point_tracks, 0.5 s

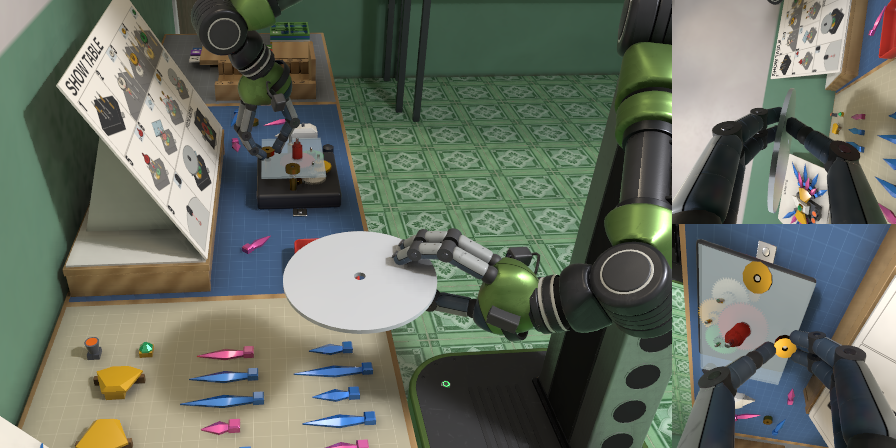R -118 -133 1175, -2 83 56, -89 24 -38, 15, tips 0 -17 144, 12 15 146, -12 14 146. L 80 39 751, -91 -36 20, -18 78 60, 0, tips 0 9 144, 12 -7 146, -12 -6 146. Base. Camera 625, 2 -83 -56
0: (264.0, 80.6, 1.108)
1: (276.0, 144.2, 1.182)
2: (257.4, 148.1, 1.168)
3: (0.000, -0.017, 0.144)
4: (0.012, 0.015, 0.146)
5: (-0.012, 0.014, 0.146)
10: (510.8, 299.8, 0.727)
11: (404.6, 264.7, 0.757)
12: (409.0, 251.2, 0.745)
13: (0.000, 0.009, 0.144)
14: (0.012, -0.007, 0.146)
15: (-0.012, -0.006, 0.146)
base: (0.000, 0.000, 0.000)

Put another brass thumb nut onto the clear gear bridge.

0: (264.0, 78.5, 1.107)
1: (271.9, 139.1, 1.191)
2: (261.3, 149.5, 1.157)
3: (0.000, -0.021, 0.144)
4: (0.012, 0.019, 0.145)
5: (-0.012, 0.018, 0.146)
10: (511.2, 300.0, 0.727)
11: (404.9, 264.7, 0.757)
12: (409.4, 251.2, 0.745)
13: (0.000, -0.016, 0.130)
14: (0.012, 0.021, 0.128)
15: (-0.012, 0.016, 0.133)
